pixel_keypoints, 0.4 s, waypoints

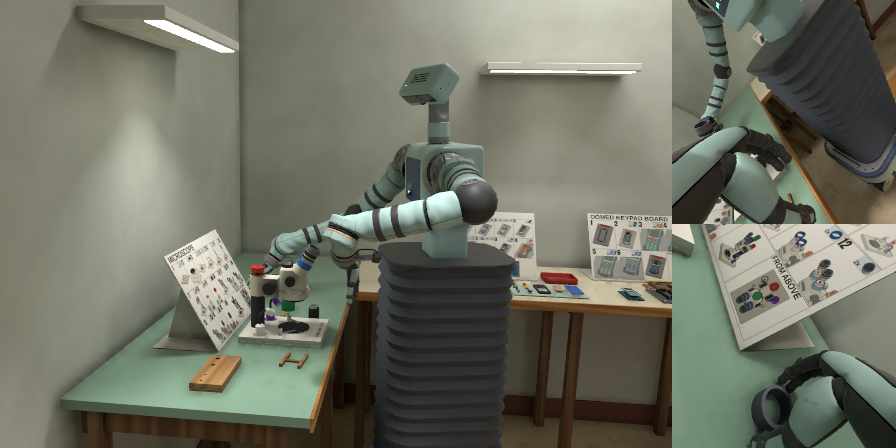R -278 256 2046, -2 98 18, -92 5 -40, 57, tips 13 5 104, 20 74 106, 5 74 105. L 37 176 1365, -2 98 17, -12 17 -98, 48, tips 13 -9 104, 20 -69 105, 6 -69 105. Base. Camera 631, 2 -98 -17

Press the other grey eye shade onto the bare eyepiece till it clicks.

R423556500432603499413606501t500506500i500496500m500494500 L515535500513613500515601500t500500500i500500500 B500500500
